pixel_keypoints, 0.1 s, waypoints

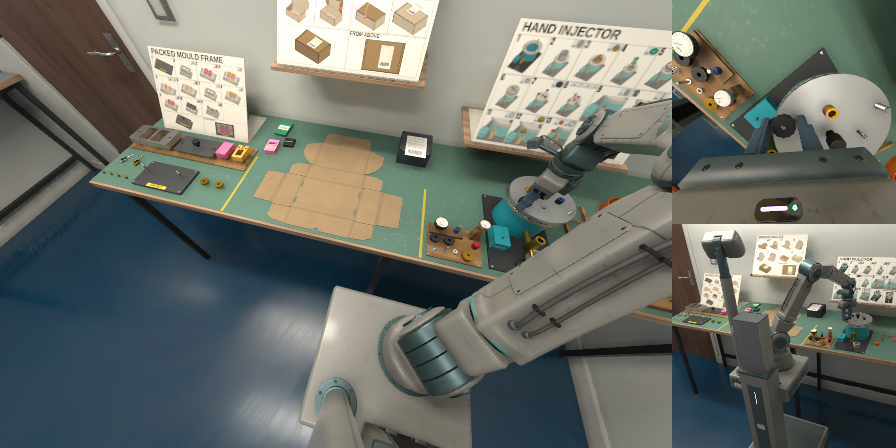R 536 -63 634, -1 53 85, 75 -55 36, 38. Base. Camera 634, 0 -53 -85

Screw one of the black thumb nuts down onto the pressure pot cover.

R724419499689475496684455504 B500500501
